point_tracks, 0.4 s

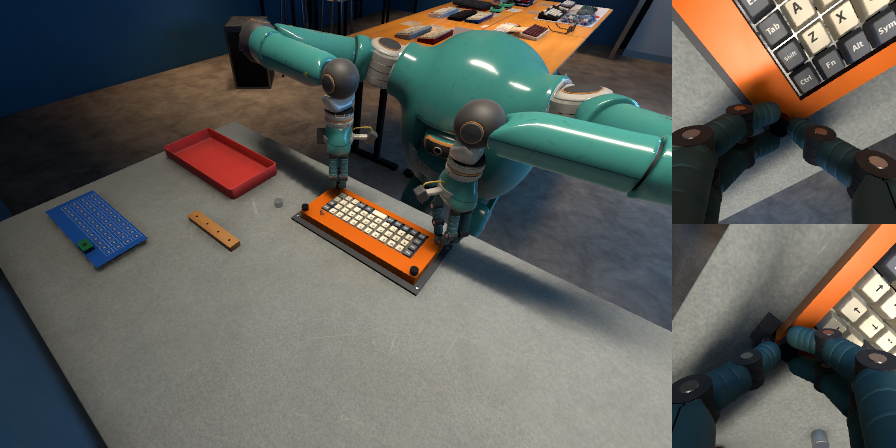R 2 -105 767, -3 72 70, 6 70 -72, 4, tips 0 -11 145, 12 10 146, -12 10 147. L 213 18 644, -1 72 69, -23 -68 70, 4, tips 0 11 145, 12 -11 147, -12 -10 147. Base. Camera 501, 1 -72 -69
0: (337.3, 133.5, 0.683)
1: (335.4, 176.2, 0.775)
2: (336.0, 182.3, 0.758)
3: (0.000, -0.011, 0.145)
4: (0.012, 0.010, 0.146)
5: (-0.012, 0.010, 0.147)
10: (457.0, 184.2, 0.561)
11: (437.9, 227.9, 0.653)
12: (443.5, 236.4, 0.636)
13: (0.000, 0.011, 0.145)
14: (0.012, -0.011, 0.147)
15: (-0.012, -0.010, 0.147)
base: (0.000, 0.000, 0.000)

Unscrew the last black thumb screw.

0: (335.8, 133.9, 0.682)
1: (331.0, 178.3, 0.769)
2: (338.0, 181.1, 0.761)
3: (0.000, -0.002, 0.141)
4: (0.012, 0.004, 0.144)
5: (-0.012, 0.003, 0.144)
10: (456.4, 184.8, 0.559)
11: (434.9, 231.2, 0.645)
12: (445.0, 234.0, 0.640)
13: (0.000, 0.000, 0.141)
14: (0.012, -0.002, 0.144)
15: (-0.012, -0.002, 0.143)
